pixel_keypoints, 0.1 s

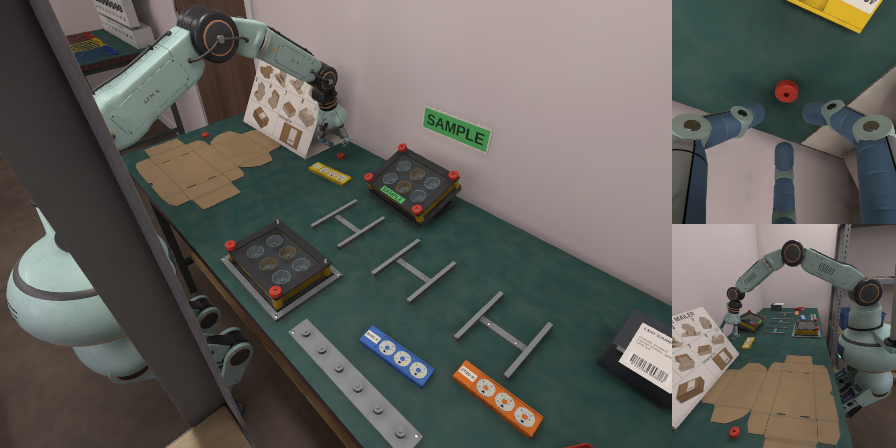R 9 -278 1280, 21 56 80, -64 -55 54, 38, tips 0 -27 147, 23 13 147, -24 14 146. Base. Camera 694, -4 -76 -65

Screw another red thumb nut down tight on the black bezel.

R494333500508382498495369502t500500500i500500500m500500500 B500500500
